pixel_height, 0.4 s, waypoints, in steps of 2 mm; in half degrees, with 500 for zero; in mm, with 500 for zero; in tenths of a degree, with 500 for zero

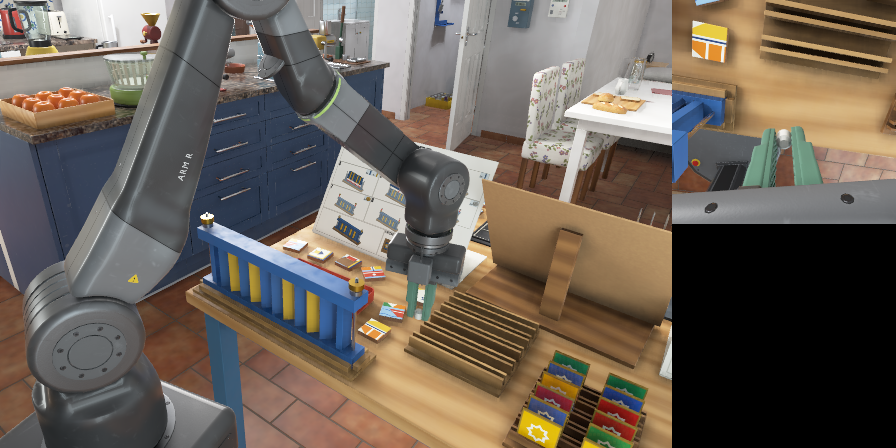R 146 480 649, 0 100 0, 92 0 -39, 13. Base. Camera 1429, 1 45 89, 100 -3 0

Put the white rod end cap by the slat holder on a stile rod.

R375255516500500500495 B500500500
